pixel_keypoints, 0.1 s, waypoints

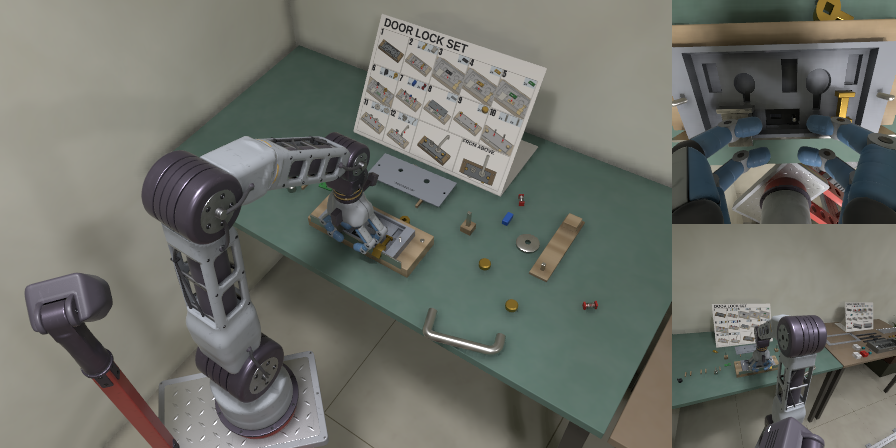R 40 34 1394, 10 63 77, 79 41 -45, 43, tips 18 -29 130, 18 31 132, -18 22 130, -18 -23 130. Base. Camera 1143, -10 -63 -77

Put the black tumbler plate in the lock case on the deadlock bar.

R512469501505512502530532500t500495502i500497499m500506501r500496501 B500500500
